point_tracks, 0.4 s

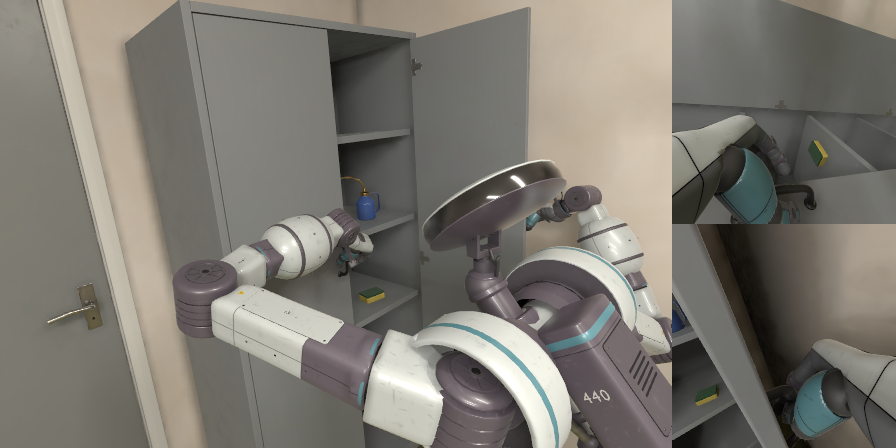R 626 45 1378, -62 75 22, 6 -24 97, 0, tips 17 62 148, 30 61 154, 5 71 154. L 40 124 1294, -35 55 76, -82 21 -53, 38, tips 21 -28 153, 30 -87 155, 6 -87 154. Camera 1480, -9 -97 -24
0: (536.6, 209.9, 1.351)
1: (512.8, 236.4, 1.368)
2: (510.6, 234.9, 1.387)
3: (0.017, 0.062, 0.148)
4: (0.030, 0.061, 0.154)
5: (0.005, 0.071, 0.154)
10: (361.7, 241.9, 1.203)
11: (340.0, 262.8, 1.278)
12: (354.1, 258.2, 1.309)
13: (0.021, -0.028, 0.153)
14: (0.030, -0.087, 0.155)
15: (0.006, -0.087, 0.154)

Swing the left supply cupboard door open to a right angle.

0: (539.4, 209.5, 1.346)
1: (515.2, 236.0, 1.365)
2: (513.1, 234.4, 1.384)
3: (0.018, 0.061, 0.148)
4: (0.032, 0.060, 0.154)
5: (0.006, 0.071, 0.154)
10: (361.8, 241.6, 1.203)
11: (341.3, 262.0, 1.281)
12: (352.9, 258.2, 1.307)
13: (0.021, -0.034, 0.153)
14: (0.030, -0.082, 0.155)
15: (0.006, -0.083, 0.154)
